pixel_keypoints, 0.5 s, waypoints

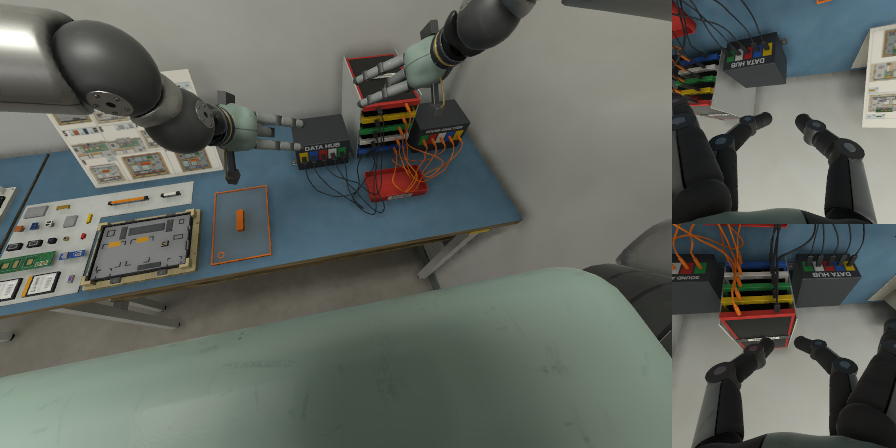R 145 -306 542, -25 -12 96, -95 25 -21, 22, tips 0 -20 145, 23 102 129, 0 19 147, -23 102 129. L -176 -201 521, 8 -32 94, -99 -12 4, 26, tips 0 22 145, 23 -101 130, 0 -21 146, -23 -103 129. Base. Camera 660, 0 -48 -88

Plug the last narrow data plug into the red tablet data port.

R618270450587315469563331449t500485500i500500501m500514500r500500501 L328336308368372376400395351t500515500i500498498m500486500r500501500 B500500500
